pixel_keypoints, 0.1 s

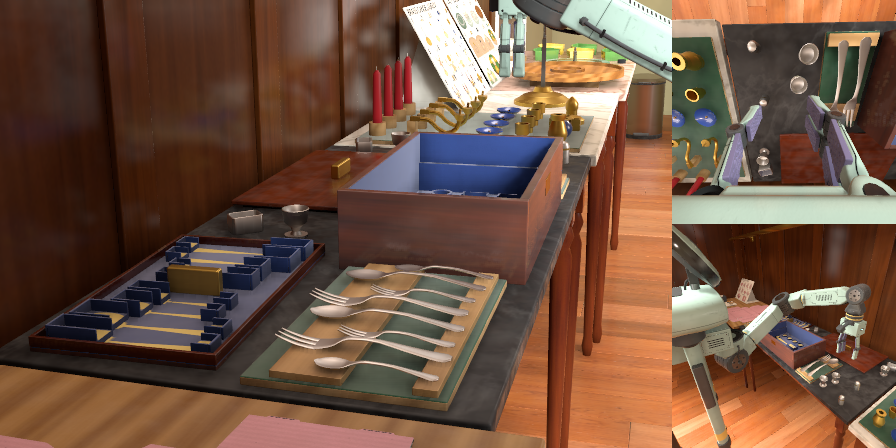R 333 -295 1776, 3 96 27, -34 27 -90, 57. Base. Camera 1197, -2 -96 -28

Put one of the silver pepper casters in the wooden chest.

R669194527669286522664292532
